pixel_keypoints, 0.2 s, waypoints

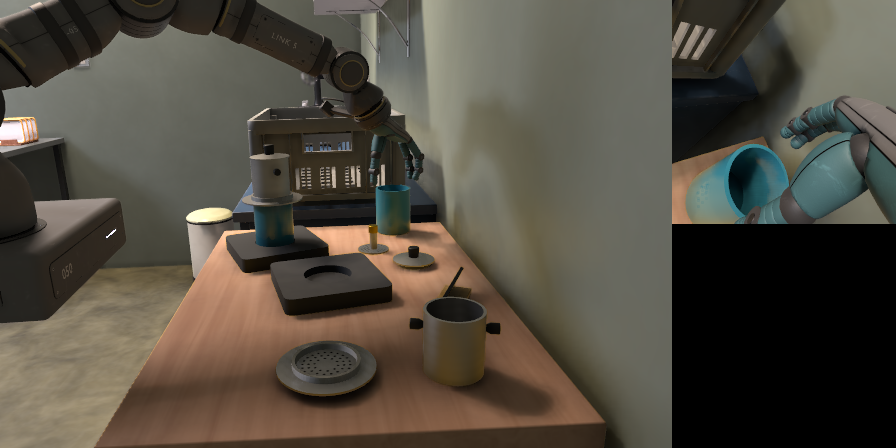R 104 -86 954, 4 96 27, 85 -17 50, 75, tips 13 -4 104, 18 83 105, 3 83 105. Base. Camera 282, -3 -96 -27

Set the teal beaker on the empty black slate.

R556328500534434499577423502t500499500i500500500m500500500 B500500500
